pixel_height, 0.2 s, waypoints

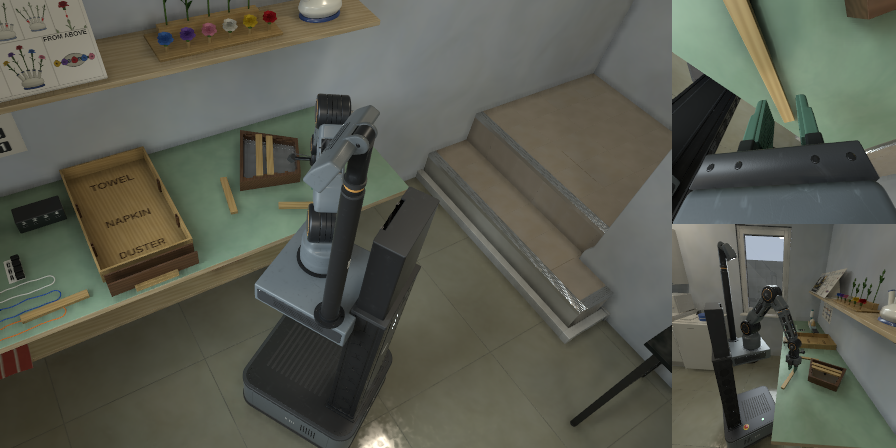R 84 1429 1367, -1 100 1, 4 -1 100, 30. Base. Camera 1534, 8 77 63, 99 -11 0

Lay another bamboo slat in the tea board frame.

R320187097500485499500 B500500500
